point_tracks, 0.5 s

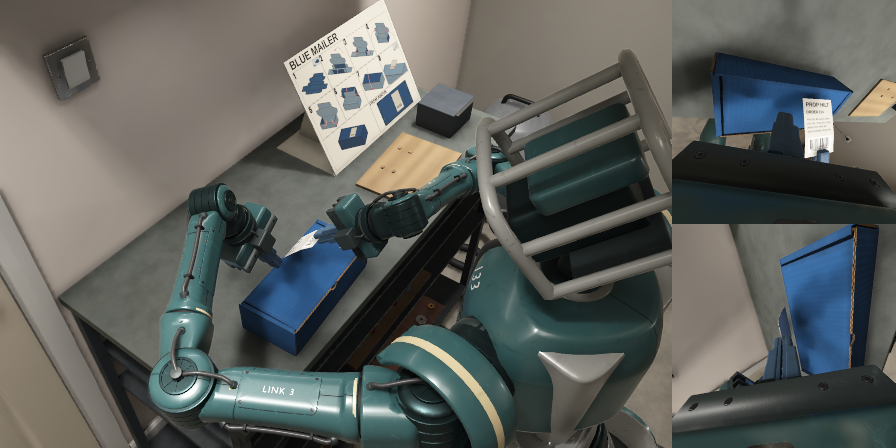R -25 22 1133, -66 17 73, 54 78 31, 0. L -115 68 1125, 39 47 79, 41 -86 31, 0. Base. Camera 979, 1 -71 -70
0: (366.4, 223.7, 1.045)
1: (318.5, 230.6, 1.129)
2: (324.4, 239.0, 1.136)
10: (239.9, 229.7, 1.031)
11: (275.4, 254.9, 1.129)
12: (270.7, 264.4, 1.122)
base: (0.000, 0.000, 0.000)

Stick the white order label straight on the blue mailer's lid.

0: (367.8, 233.0, 1.055)
1: (319.9, 238.2, 1.139)
2: (326.7, 247.8, 1.146)
10: (240.0, 229.9, 1.031)
11: (275.6, 255.0, 1.129)
12: (270.7, 264.6, 1.122)
